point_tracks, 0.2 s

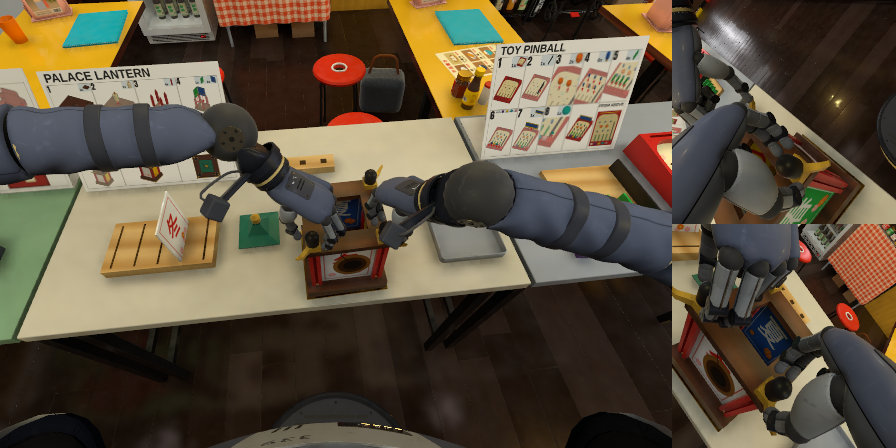R 90 8 569, 0 56 83, -53 -71 47, 37, tips 14 21 124, 23 72 125, 6 74 125, -10 40 66, -21 39 59. L -42 23 559, 0 56 83, -97 -20 13, 37, tips 15 -21 124, 23 -73 125, 7 -72 125, -10 -41 66, -22 -39 59. Base. Head 0 56. Camera 696, 0 -56 -83
0: (397.3, 182.6, 0.469)
1: (396.2, 239.5, 0.555)
2: (376.4, 216.2, 0.582)
3: (0.014, 0.021, 0.124)
4: (0.023, 0.072, 0.125)
5: (0.006, 0.074, 0.125)
6: (-0.010, 0.040, 0.066)
7: (-0.021, 0.039, 0.059)
10: (306.1, 192.3, 0.459)
11: (295.1, 233.3, 0.563)
12: (326.8, 239.9, 0.555)
13: (0.015, -0.021, 0.124)
14: (0.023, -0.073, 0.125)
15: (0.007, -0.072, 0.125)
16: (-0.010, -0.041, 0.066)
17: (-0.022, -0.039, 0.059)
base: (0.000, 0.000, 0.000)
head: (-0.002, 0.978)

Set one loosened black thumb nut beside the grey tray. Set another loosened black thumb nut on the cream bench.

0: (396.1, 182.6, 0.471)
1: (388.7, 240.6, 0.555)
2: (382.7, 216.1, 0.584)
3: (0.015, 0.024, 0.124)
4: (0.023, 0.071, 0.125)
5: (0.007, 0.071, 0.125)
10: (306.5, 193.1, 0.460)
11: (300.2, 228.9, 0.569)
12: (322.9, 245.3, 0.551)
13: (0.015, -0.024, 0.124)
14: (0.023, -0.072, 0.125)
15: (0.007, -0.071, 0.125)
17: (-0.021, -0.040, 0.058)
